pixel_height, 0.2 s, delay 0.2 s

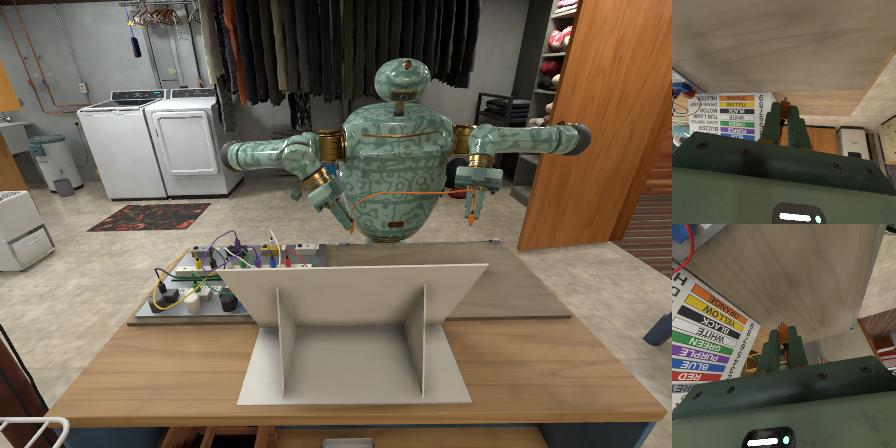R 21 349 729, 56 82 -13, 23 0 97, 12. L 348 348 760, -23 82 -53, 92 0 -40, 12. Base. Camera 537, -1 43 90, 100 3 0

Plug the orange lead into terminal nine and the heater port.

R348222187500500500488 L471213189500500500488 B501488494
